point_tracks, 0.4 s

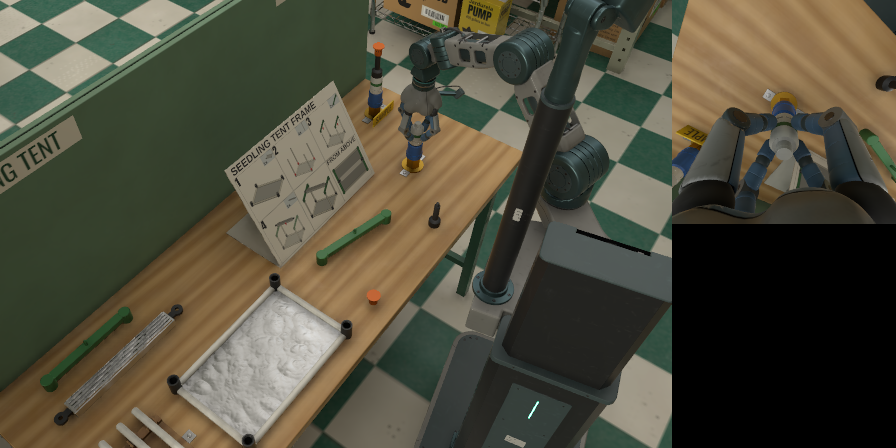R 225 -258 1770, 0 64 77, -74 52 -43, 33, tips 0 -26 158, 26 0 157, 0 27 157, -26 0 158. Base. Camera 1336, 0 -64 -77
0: (420.7, 95.7, 1.678)
1: (422.7, 125.6, 1.782)
2: (409.5, 134.4, 1.759)
3: (0.000, -0.026, 0.158)
4: (0.026, 0.000, 0.157)
5: (0.000, 0.027, 0.157)
6: (-0.026, 0.000, 0.158)
base: (0.000, 0.000, 0.000)

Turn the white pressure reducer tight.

0: (420.6, 95.8, 1.678)
1: (420.9, 127.4, 1.777)
2: (411.2, 132.6, 1.764)
3: (0.000, -0.014, 0.153)
4: (0.013, 0.000, 0.152)
5: (0.000, 0.013, 0.152)
6: (-0.010, 0.000, 0.152)
